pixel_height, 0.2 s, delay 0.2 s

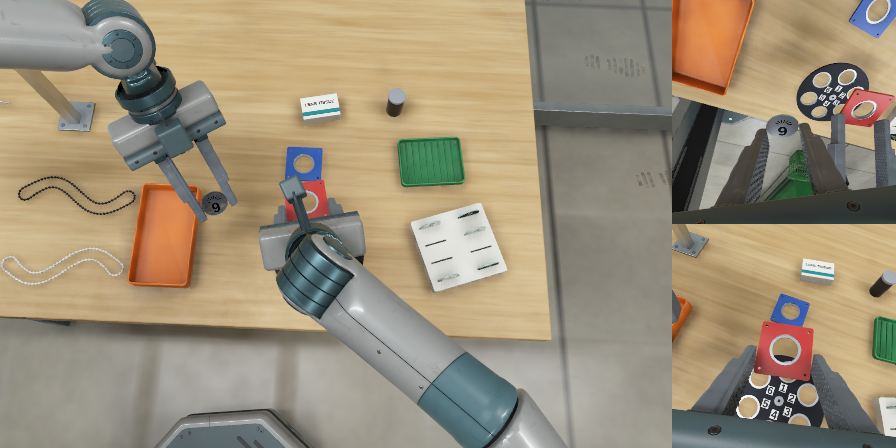R -37 754 254, -9 83 56, 99 -1 17, 66. L -168 700 247, 25 87 -42, 86 0 51, 37. Camera 882, 1 96 30, 100 -1 0

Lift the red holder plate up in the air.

R277248144499464501497 L254221172500500500499
